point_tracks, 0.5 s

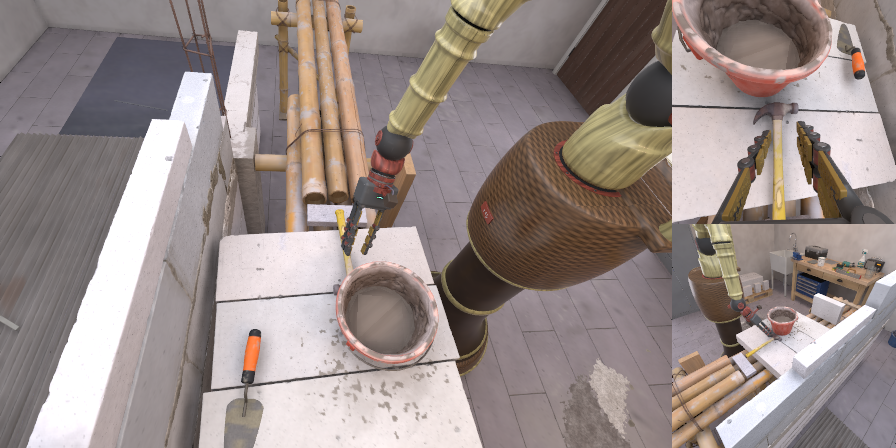R 54 56 854, -28 88 39, -91 -12 -39, 41. Camera 901, 12 -57 -82
0: (370.7, 203.3, 0.807)
1: (366.0, 245.7, 0.866)
2: (345.2, 243.5, 0.842)

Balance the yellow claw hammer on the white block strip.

0: (372.2, 203.8, 0.811)
1: (367.6, 245.9, 0.870)
2: (346.9, 243.7, 0.846)
